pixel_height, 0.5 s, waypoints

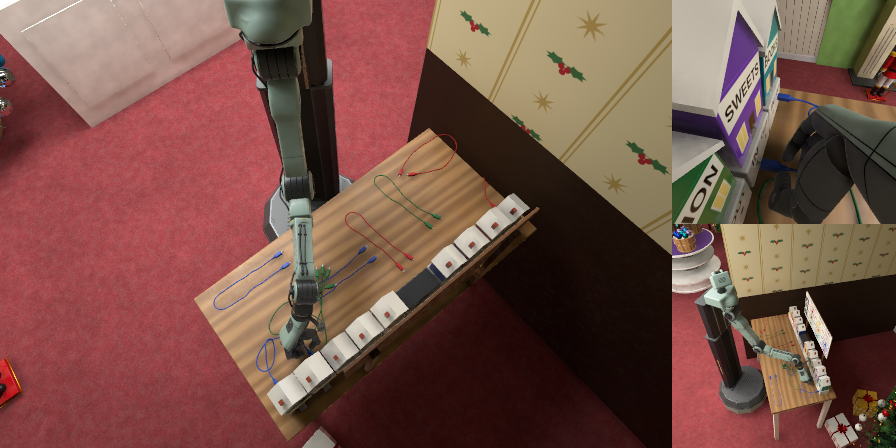R -150 1460 150, 38 87 -30, -85 20 -49, 7, tips 22 38 129, 24 75 131, 8 53 86, -13 49 76. Base. Camera 1485, -4 92 38, 100 4 0

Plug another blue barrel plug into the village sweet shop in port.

R307350023t500500500i500500500m500500503r500499504 B500500500
